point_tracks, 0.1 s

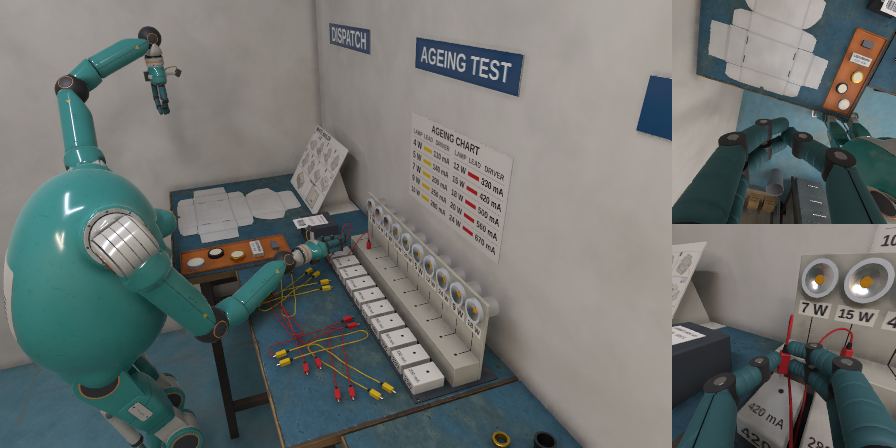R 12 47 1544, 72 -29 63, 69 16 -71, 6, tips 0 -12 145, 12 12 146, -12 11 146. L -604 -402 1635, 4 89 45, 54 36 -76, 0, tips 0 6 145, 12 -3 146, -12 -3 146. Base. Camera 824, -3 -89 -45
0: (311.5, 249.0, 1.467)
1: (335.9, 236.5, 1.553)
2: (341.3, 237.9, 1.534)
3: (0.000, -0.012, 0.145)
4: (0.012, 0.012, 0.146)
5: (-0.012, 0.011, 0.146)
10: (156.1, 73.1, 1.581)
11: (164.0, 109.0, 1.627)
12: (162.5, 108.0, 1.643)
13: (0.000, 0.006, 0.145)
14: (0.012, -0.003, 0.146)
15: (-0.012, -0.003, 0.146)
base: (0.000, 0.000, 0.000)

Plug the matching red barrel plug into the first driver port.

0: (311.6, 249.4, 1.468)
1: (336.5, 236.9, 1.551)
2: (340.7, 238.0, 1.537)
3: (0.000, -0.002, 0.141)
4: (0.012, 0.005, 0.144)
5: (-0.012, 0.002, 0.143)
13: (0.000, 0.004, 0.144)
14: (0.012, -0.002, 0.146)
15: (-0.012, -0.002, 0.146)
